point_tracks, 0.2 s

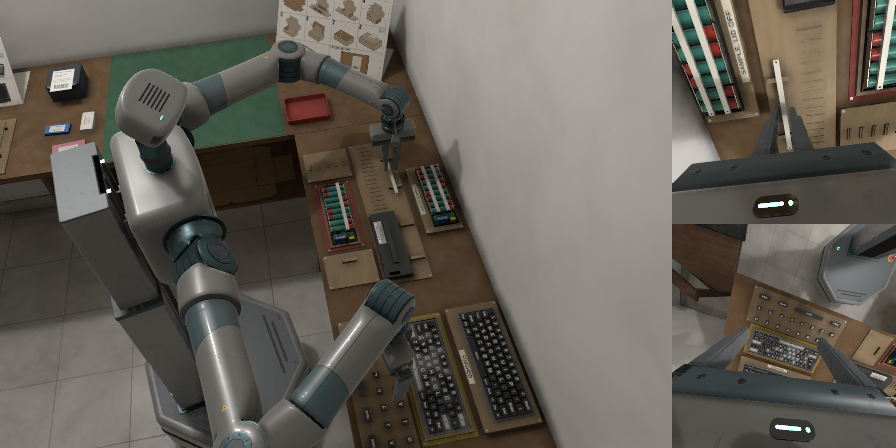R 102 294 1202, 3 60 80, -37 -73 57, 128. L 170 -183 1813, 4 60 80, -98 16 -7, 20. Base. Camera 2191, -4 -60 -80
0: (386.1, 339.1, 1.106)
1: (399.6, 396.5, 1.160)
2: (369.5, 334.3, 1.244)
10: (390.9, 137.2, 1.717)
11: (383.2, 165.7, 1.811)
12: (395.6, 163.8, 1.814)
base: (0.000, 0.000, 0.000)

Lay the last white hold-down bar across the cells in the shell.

0: (386.0, 339.1, 1.106)
1: (399.6, 396.5, 1.160)
2: (369.5, 334.3, 1.244)
10: (390.8, 139.2, 1.723)
11: (383.1, 167.5, 1.817)
12: (395.5, 165.6, 1.820)
